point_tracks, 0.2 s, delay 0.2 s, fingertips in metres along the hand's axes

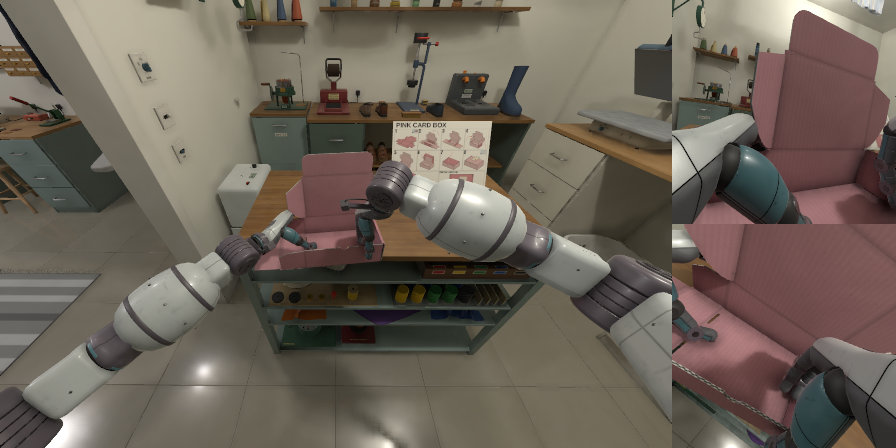R 91 66 687, 4 89 45, -10 -44 89, 61, tips 21 17 154, 29 99 155, 6 98 154. L -85 26 758, 73 26 63, 5 90 -43, 83, tips 31 -8 150, 30 -111 155, 6 -112 154. Base. Head 0 40. Camera 1361, 0 -77 -64
0: (365.7, 208.4, 0.633)
1: (367.7, 251.8, 0.651)
2: (361.9, 237.7, 0.723)
3 thumb: (0.021, 0.017, 0.154)
4 index: (0.029, 0.099, 0.155)
5 middle: (0.006, 0.098, 0.154)
10: (278.3, 221.3, 0.682)
11: (309.9, 245.0, 0.736)
12: (309.8, 217.2, 0.780)
13 thumb: (0.031, -0.008, 0.150)
14 index: (0.030, -0.111, 0.155)
15 middle: (0.006, -0.112, 0.154)
base: (0.000, 0.000, 0.000)
head: (0.000, 0.699)

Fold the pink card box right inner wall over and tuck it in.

0: (371.7, 216.4, 0.619)
1: (378.1, 258.5, 0.653)
2: (363.6, 239.7, 0.725)
3 thumb: (0.021, 0.014, 0.152)
4 index: (0.030, 0.102, 0.154)
5 middle: (0.005, 0.106, 0.154)
10: (280.6, 224.4, 0.688)
11: (310.8, 250.2, 0.742)
12: (311.4, 218.3, 0.790)
13 thumb: (0.017, 0.007, 0.148)
14 index: (0.030, -0.109, 0.156)
